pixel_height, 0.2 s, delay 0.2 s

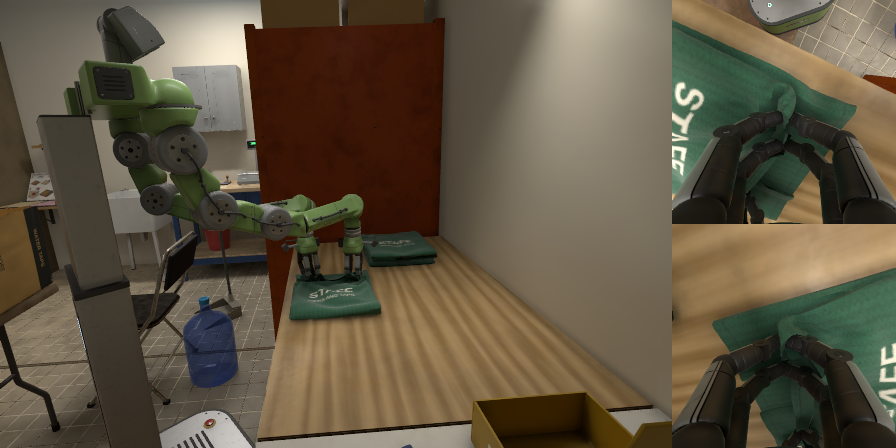R 45 495 1193, 1 100 6, -20 6 -98, 0, tips 18 -9 145, 18 7 145, -18 4 143, -18 -5 144. L -118 495 1190, 5 100 -4, -42 6 91, 1, tips 18 9 145, 18 -8 144, -18 -8 144, -18 7 144. Base. Camera 533, -1 25 97, 100 5 0

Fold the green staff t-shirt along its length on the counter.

R353273032504500499499t500520489i500471482m500474484r500527484 L309275032501500501499t501481490i500527484m500528483r500472483 B500500500
